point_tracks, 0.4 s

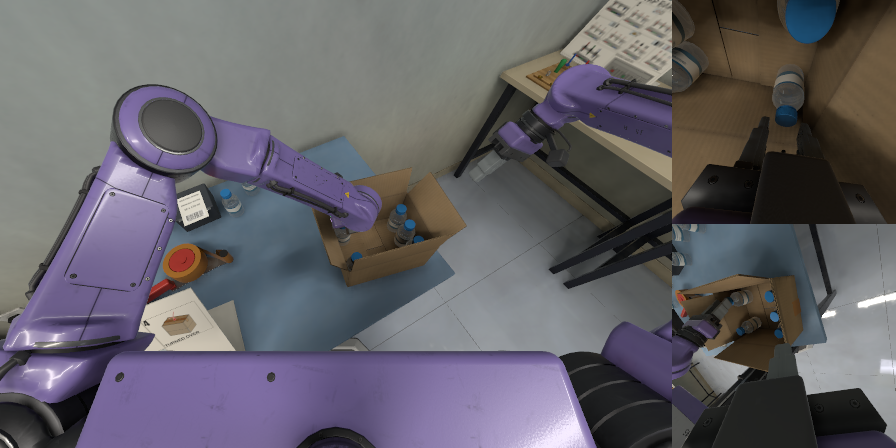R 335 -118 604, -46 55 70, 85 3 53, 0. L 22 -14 720, -12 8 99, -96 24 -13, 40. Base. Head 0 60. Camera 757, 0 -50 -87
0: (525.5, 133.0, 0.520)
1: (473.6, 172.8, 0.598)
2: (478.3, 173.9, 0.609)
10: (350.4, 212.9, 0.601)
11: (332.7, 220.4, 0.716)
12: (352.9, 215.5, 0.724)
base: (0.000, 0.000, 0.000)
head: (0.000, 1.050)

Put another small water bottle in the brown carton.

0: (525.6, 133.0, 0.519)
1: (473.7, 172.8, 0.598)
2: (478.3, 173.9, 0.608)
10: (342.4, 173.7, 0.513)
11: (322.0, 189.8, 0.627)
12: (348.6, 183.8, 0.636)
